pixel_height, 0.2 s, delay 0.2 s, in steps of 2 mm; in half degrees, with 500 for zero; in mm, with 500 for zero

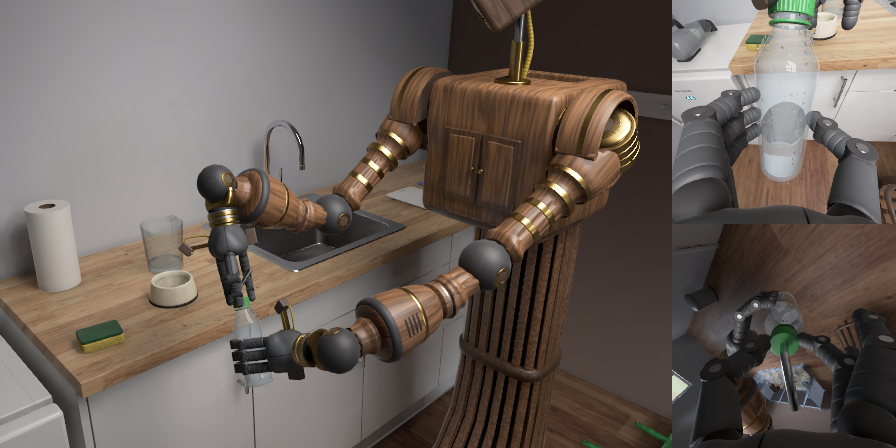R -183 575 1042, 22 89 -41, -11 44 89, 25, tips 0 -22 144, 23 78 145, 0 21 145, -23 78 145. L -153 665 999, -71 39 58, 68 17 71, 49, tips 0 33 144, 23 -34 147, 0 -33 146, -23 -32 147. Camera 1697, 1 37 93, 100 -2 0

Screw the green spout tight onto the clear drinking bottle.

R238297561500501500485t500523490i500500500m500465482r500501499 L252348516500499501485t500478494i500514497m500514497r500513497
